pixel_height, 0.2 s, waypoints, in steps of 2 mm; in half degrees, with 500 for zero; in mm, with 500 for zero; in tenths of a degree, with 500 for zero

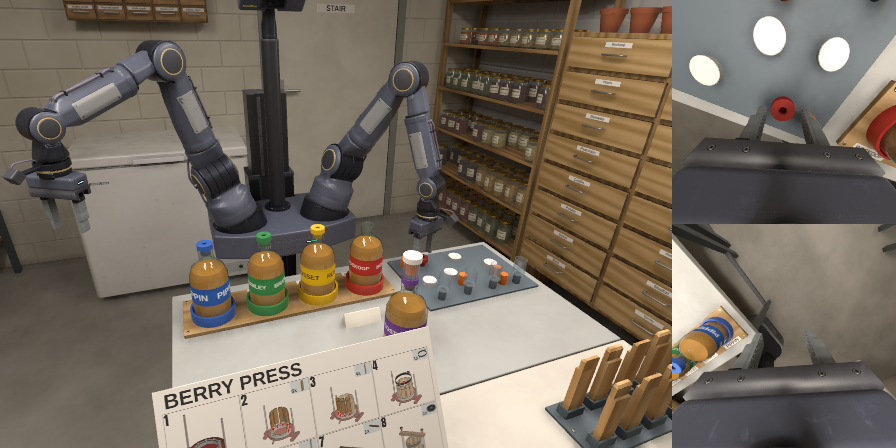R -595 415 835, 0 100 0, -99 0 16, 60. L 289 648 1146, 0 100 0, -76 0 -65, 50. Base. Camera 1447, 1 43 90, 100 -2 0

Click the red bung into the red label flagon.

R070224516 L421255392500500500500 B500500500
